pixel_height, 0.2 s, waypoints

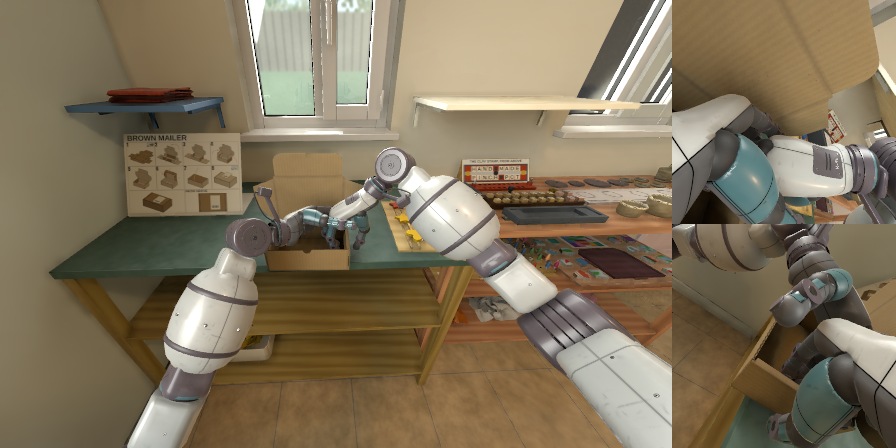R 30 406 529, 1 100 5, -100 1 -2, 36, tips 21 29 153, 30 86 155, 6 86 155. L 32 318 524, 100 4 0, 1 -32 -95, 114, tips 21 9 153, 31 -125 155, -3 -125 153. Base. Head -3 33. Camera 444, 0 54 84, 100 0 0

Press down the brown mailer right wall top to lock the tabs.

R345244037500500500501t500500500i500500500m500500500 L347219123498500500501t500500500i499500500m503497501 B500500500 E500501
